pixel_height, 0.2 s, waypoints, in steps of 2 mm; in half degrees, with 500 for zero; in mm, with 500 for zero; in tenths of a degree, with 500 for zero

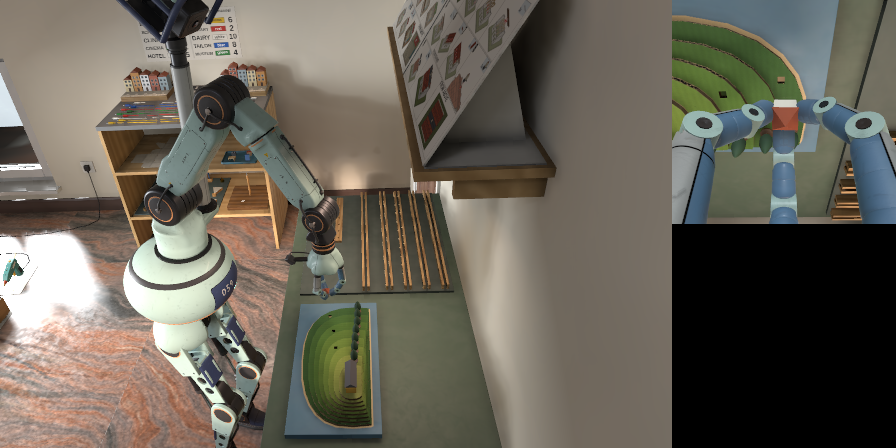R -76 952 1047, 0 100 1, 52 -1 85, 13, tips 0 -16 147, 15 9 147, -8 5 146. Base. Camera 1909, -3 57 82, 100 6 0

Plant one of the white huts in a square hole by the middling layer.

R329305476499500500487t500508496i491492495m507496496
